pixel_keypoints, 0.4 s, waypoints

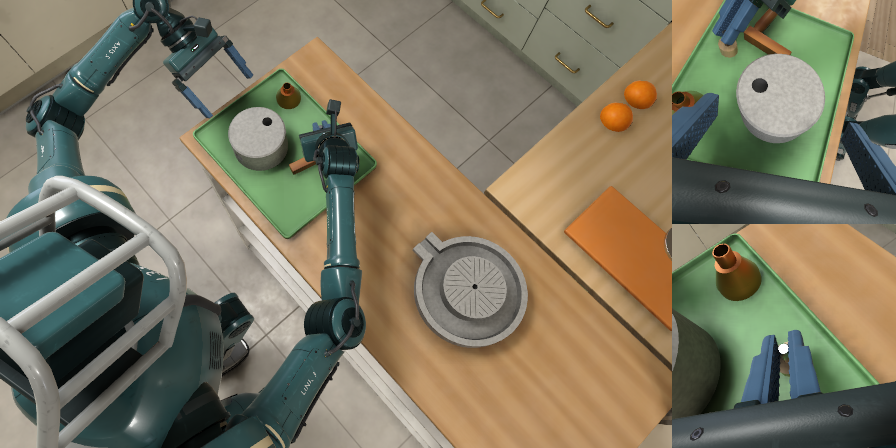R -34 -214 1172, -19 -48 86, 97 -25 8, 10. L -222 -268 1075, 54 65 53, -63 73 -25, 110. Base. Camera 1971, 1 -32 -95

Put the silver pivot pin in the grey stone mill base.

R494378487479352489488348488 B500500500
